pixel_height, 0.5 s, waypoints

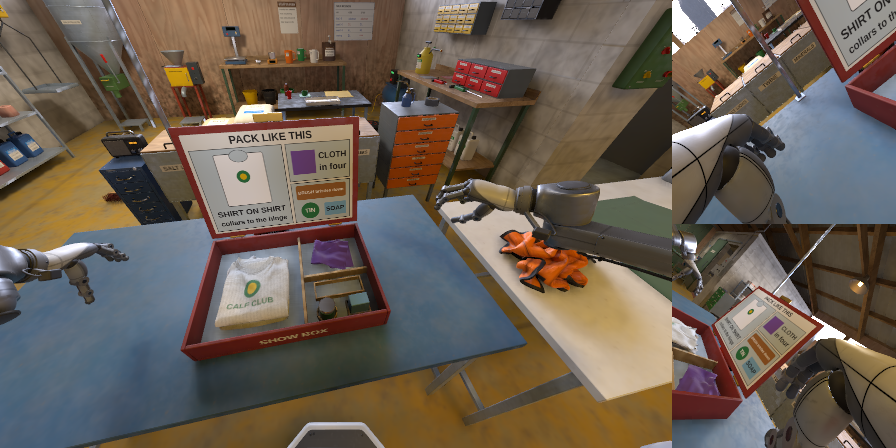R 308 389 479, -43 83 36, -73 -55 41, 44, tips 14 20 134, 26 81 135, 7 81 135, -11 43 71. L -598 495 342, -1 100 5, 11 5 -99, 104, tips 9 10 133, 25 -113 134, 6 -112 135, -11 -113 131. Base. Head 0 42. Camera 649, 0 67 74, 100 0 0

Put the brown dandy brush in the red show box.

R430191288449501539499t500500500i500500500m500500500r500500501 L106276153500500500500t500500500i500500500m500500500r500500500 B500500500
